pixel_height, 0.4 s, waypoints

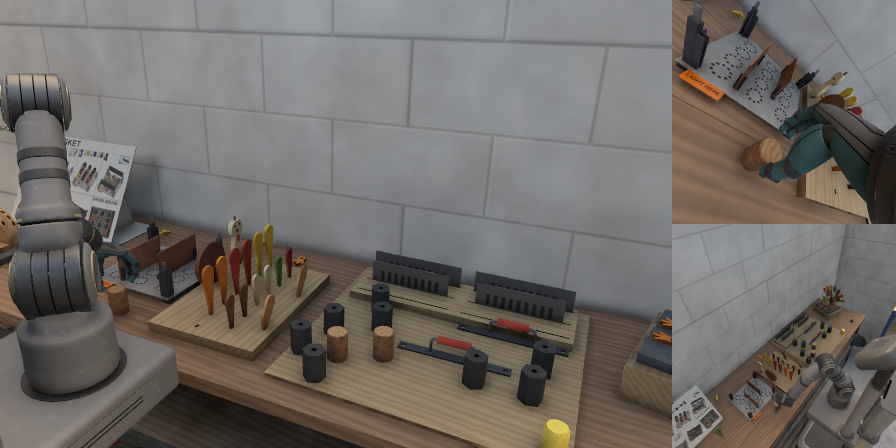R -485 581 1082, 0 100 0, 65 0 76, 53, tips 13 6 105, 18 72 106, 3 71 105. Base. Camera 657, 0 38 93, 100 -1 0

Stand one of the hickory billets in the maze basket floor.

R116288059500500500486t500507500i500492500m500490501 B500500500
